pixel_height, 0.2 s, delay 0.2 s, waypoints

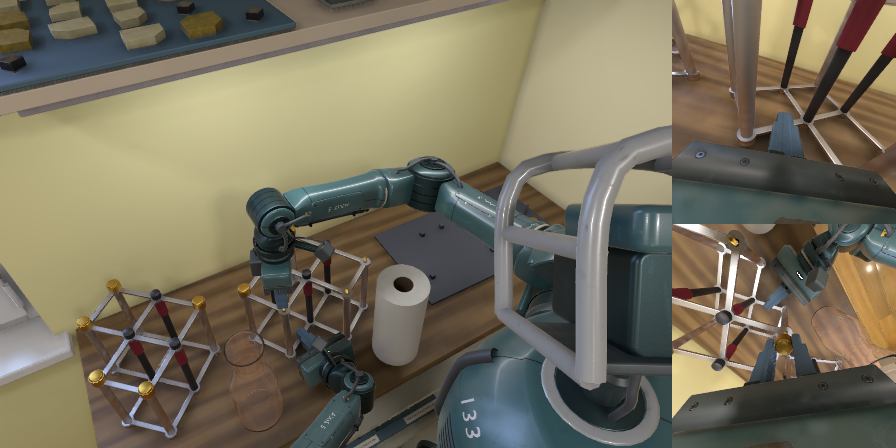R -107 697 543, 0 100 0, 9 0 -100, 23. L -82 880 579, -55 29 79, 82 0 57, 0. Base. Camera 906, -1 69 73, 100 1 0

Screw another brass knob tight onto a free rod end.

R281299195499500500491 L302337017497500498500 B500501500
